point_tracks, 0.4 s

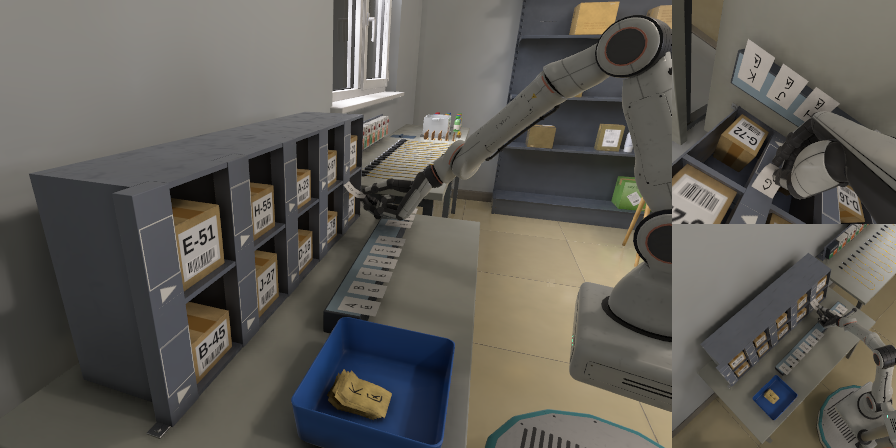R 96 -88 1206, -93 -15 33, -2 94 35, 0, tips 22 57 176, 34 78 178, 9 79 178, -14 57 91, -30 56 83. Base. Camera 485, 1 -93 -36
0: (407.0, 198.8, 1.166)
1: (367.3, 190.4, 1.202)
2: (366.9, 196.9, 1.209)
3: (0.022, 0.057, 0.176)
4: (0.034, 0.078, 0.178)
5: (0.009, 0.079, 0.178)
6: (-0.014, 0.057, 0.091)
7: (-0.030, 0.056, 0.083)
base: (0.000, 0.000, 0.000)

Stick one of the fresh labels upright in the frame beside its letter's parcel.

0: (405.2, 195.1, 1.165)
1: (365.3, 193.4, 1.209)
2: (366.0, 199.8, 1.214)
3: (0.021, 0.057, 0.176)
6: (-0.014, 0.057, 0.092)
